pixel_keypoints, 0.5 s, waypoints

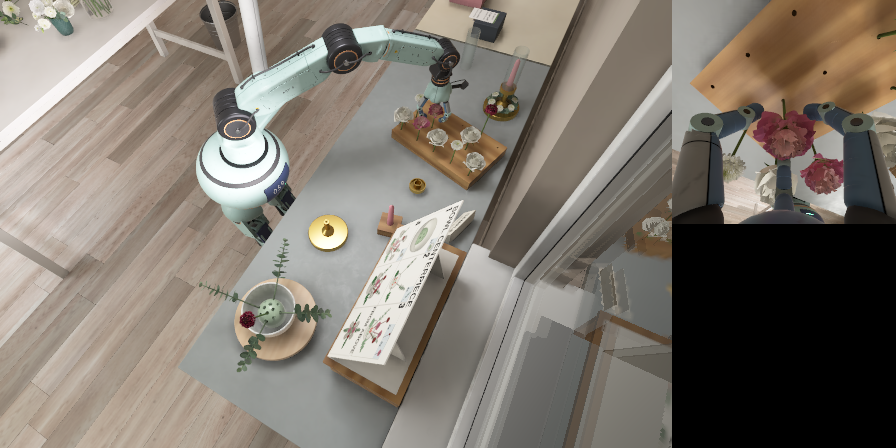R 356 -400 1494, 8 50 86, -38 82 -44, 52, tips 0 -34 146, 29 17 146, -29 17 145. Base. Camera 1236, -7 -50 -87

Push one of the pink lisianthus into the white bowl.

R600301509598330507594348510t500506501i496498502m504498501
